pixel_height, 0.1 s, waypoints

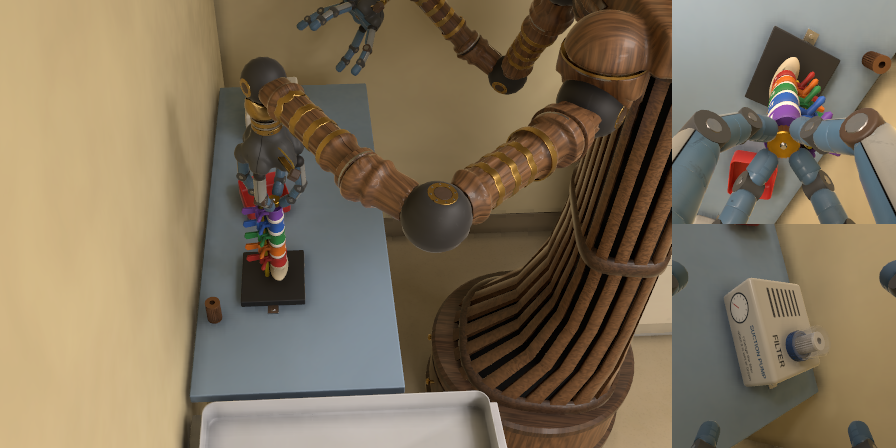R -23 1129 1794, -70 50 -51, -65 -15 74, 195, tips 0 -110 179, 109 0 179, 0 109 179, -109 0 179. L -131 1073 1148, 0 100 0, -28 0 -96, 23, tips 0 21 178, 21 0 179, 0 -22 178, -21 0 178. Base. Camera 1328, 0 71 71, 100 0 0

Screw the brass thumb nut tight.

R328046199t500500500i500500500m500500500r500500500 L273196257500567500486t500493496i488501494m502510495r512498494 B500500500
